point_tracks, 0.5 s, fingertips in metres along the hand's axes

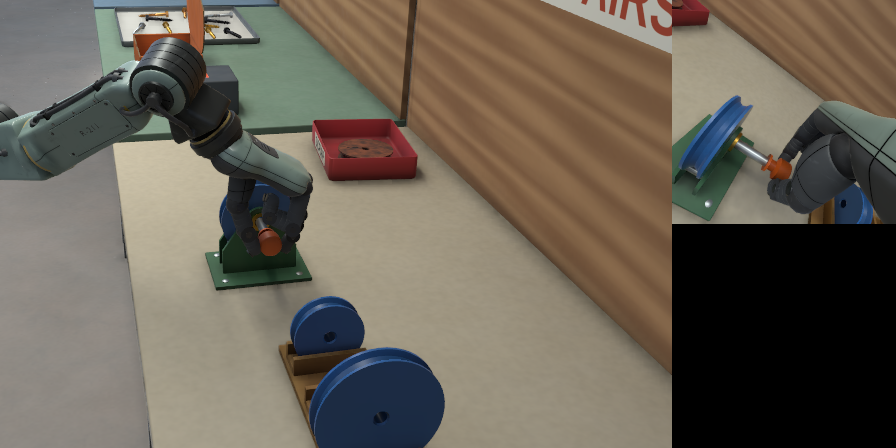R -85 24 1093, -5 89 45, 97 -7 24, 10, tips 20 35 148, 21 76 150, 8 54 76, -14 52 67. Base. Camera 589, 4 -90 -43
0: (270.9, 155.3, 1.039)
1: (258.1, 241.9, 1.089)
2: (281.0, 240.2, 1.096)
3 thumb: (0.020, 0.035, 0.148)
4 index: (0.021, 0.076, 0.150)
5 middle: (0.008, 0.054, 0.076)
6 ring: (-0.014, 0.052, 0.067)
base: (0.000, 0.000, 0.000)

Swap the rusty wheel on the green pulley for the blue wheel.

0: (265.9, 147.9, 1.060)
1: (257.4, 232.9, 1.112)
2: (272.3, 231.8, 1.116)
3 thumb: (0.022, 0.061, 0.139)
4 index: (0.026, 0.050, 0.140)
